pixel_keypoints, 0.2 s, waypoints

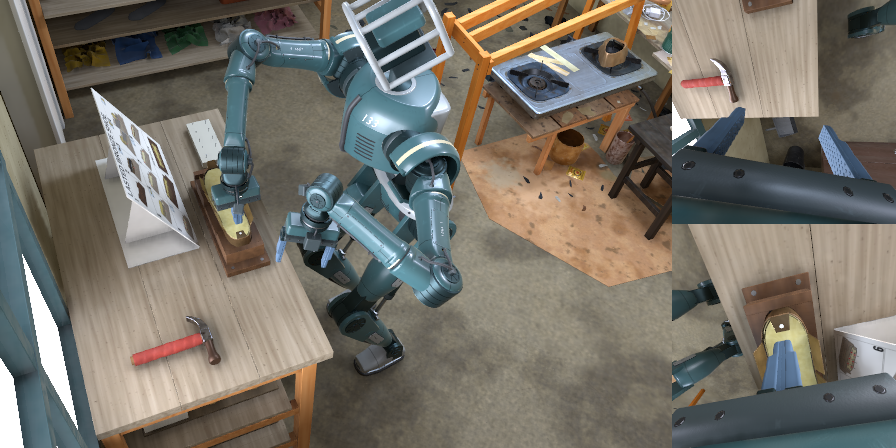R -251 -15 1739, -6 63 77, -92 27 -30, 0. L -76 76 1515, -25 67 69, 96 13 23, 92. Base. Camera 1476, 7 -64 -77

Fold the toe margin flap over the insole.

R392418515400463515390468514 L478495500 B500500500
